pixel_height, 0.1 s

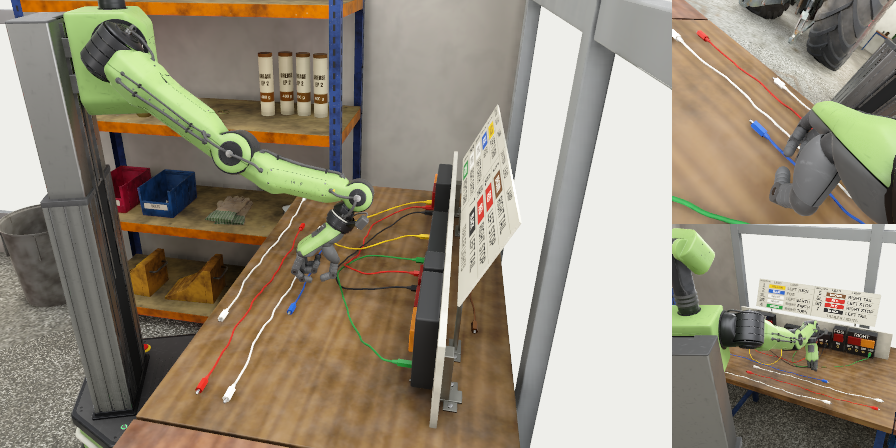R -44 657 1047, 5 99 -13, -100 4 -7, 7, tips 18 31 106, 18 63 108, 6 43 74, -10 40 66. Base. Camera 697, 0 44 90, 100 0 0

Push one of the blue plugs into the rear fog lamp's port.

R299289032499507513499t500500500i500500500m500500500r500500500
